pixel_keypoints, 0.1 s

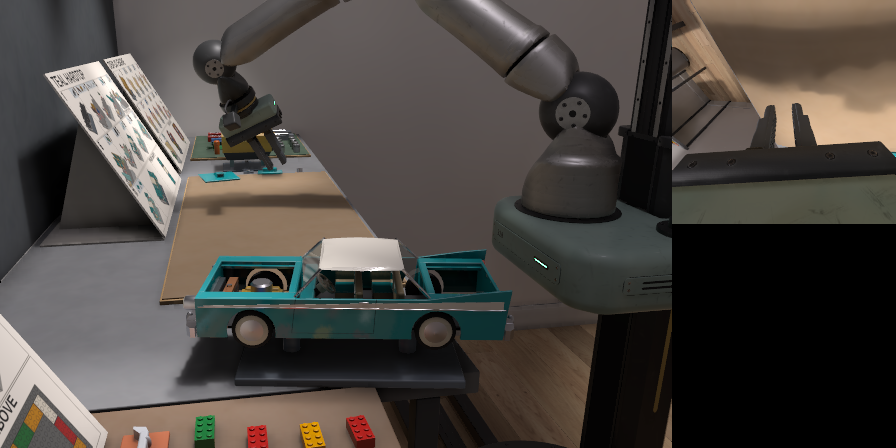R -120 -126 1209, 42 72 55, -90 39 18, 18. Base. Camera 323, 0 -95 -30

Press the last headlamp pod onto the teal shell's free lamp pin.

R416331549452394551436402554 B500500500
